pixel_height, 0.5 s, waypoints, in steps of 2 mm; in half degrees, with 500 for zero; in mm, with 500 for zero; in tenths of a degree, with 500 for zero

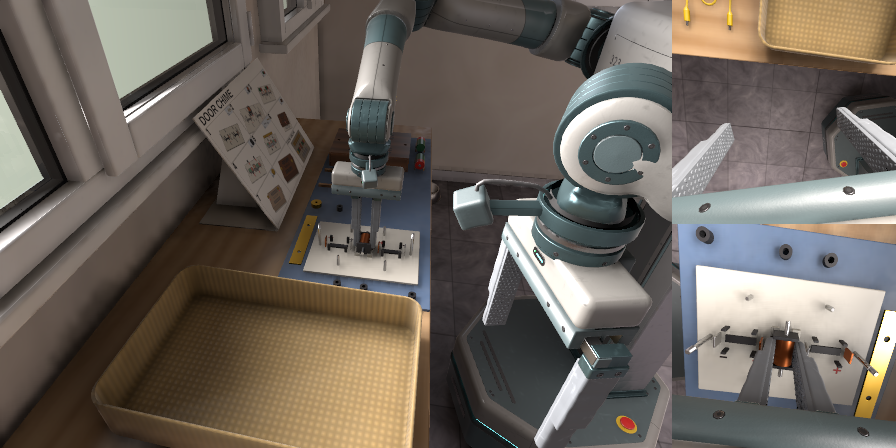R 57 556 688, 0 100 0, -98 0 19, 22. L 185 376 258, 0 100 0, -6 0 100, 128. Base. Camera 1351, 0 60 80, 100 0 0

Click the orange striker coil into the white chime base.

R364245389500500500478 L520367488 B500500500
